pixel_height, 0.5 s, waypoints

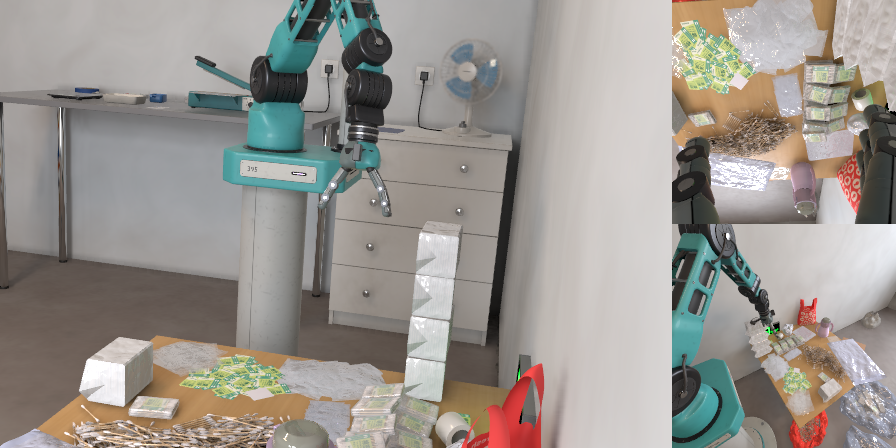R 56 283 1409, -5 98 -21, 98 0 -20, 106, tips 0 -64 122, 19 63 123, 0 63 123, -19 63 123. Camera 647, 2 22 97, 100 -7 0

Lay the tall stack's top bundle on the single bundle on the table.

R434193392501499499500t500500500i500500500m500500500r500500500
